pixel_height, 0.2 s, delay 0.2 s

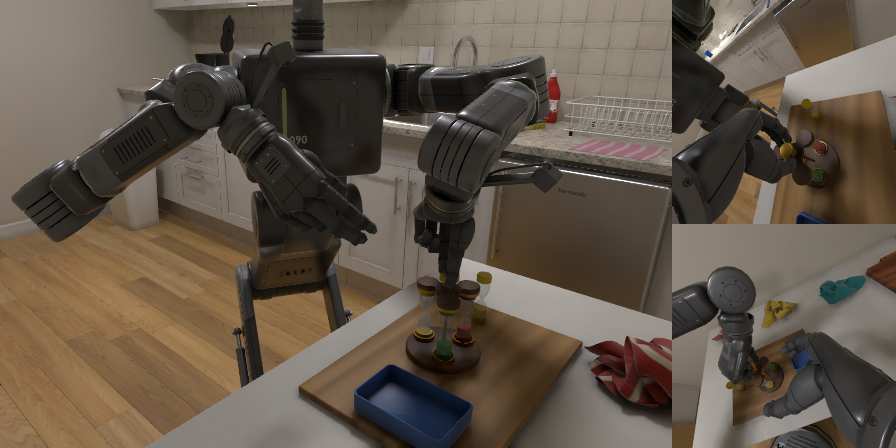R 19 210 620, 68 60 42, 30 29 -91, 84, tips 15 -3 125, 24 96 125, 6 97 125, -10 40 66, -21 39 59. L 164 313 643, -1 100 1, -15 1 -99, 23, tips 15 -28 124, 23 -66 126, 7 -66 126, -10 -41 66, -22 -39 59. Base. Camera 463, 0 35 94, 100 0 0

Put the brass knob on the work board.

R349207254500500500499t500501500i500500500m500500500r499500500l500500500 L449271150499490500482t502481495i498514497m499512496r500500495l501499496 B500500500
